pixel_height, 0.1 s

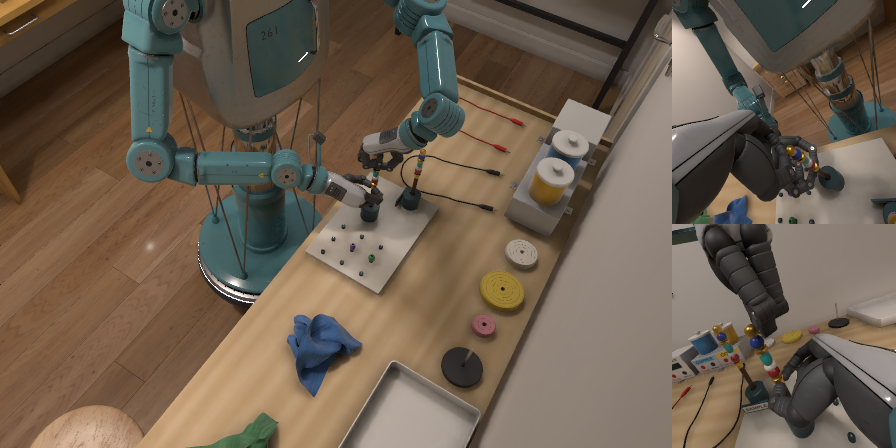R 146 1026 850, 70 50 51, 59 0 -81, 1, tips 19 34 107, 19 54 108, 6 45 62. L 138 949 840, 0 100 0, 99 0 -13, 0, tips 18 -40 106, 19 -50 107, 7 -45 63. Base. Camera 1133, 4 81 59, 100 -5 0

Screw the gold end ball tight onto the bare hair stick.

R375190107500500500499t501516492i503486490m500500500 L375170184500500500500t502487492i503511493m500500500
